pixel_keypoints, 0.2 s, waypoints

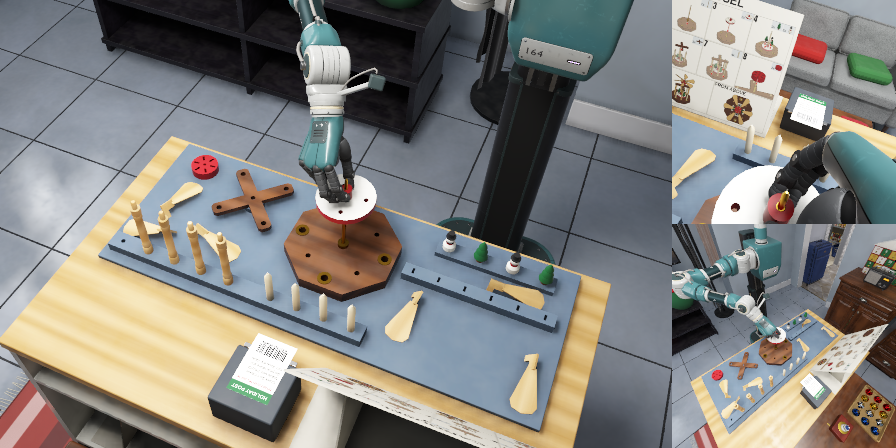R 17 -62 1275, 33 72 60, -43 69 -59, 16, tips 16 31 124, 23 62 125, 6 62 124, -10 43 56, -22 42 51. Base. Camera 1948, 1 -63 -78

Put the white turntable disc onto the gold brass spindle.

R485392525510464519505475526t501521493i498491497m499491497r500500500l501499500 B500500500
